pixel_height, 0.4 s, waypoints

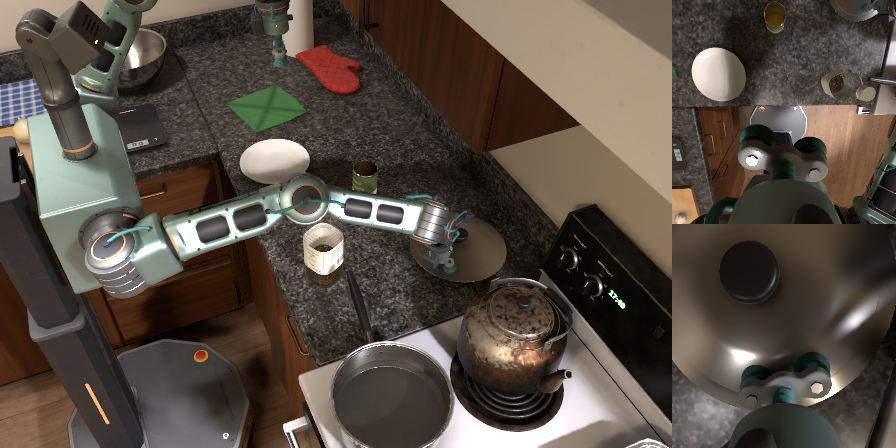R 249 1153 994, 20 95 24, 78 0 -63, 0. L -119 716 1187, 6 100 -4, 14 -5 -99, 40. Camera 1192, 0 72 70, 100 0 0

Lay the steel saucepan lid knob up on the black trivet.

R440265027502499499500 L279056476500500500500
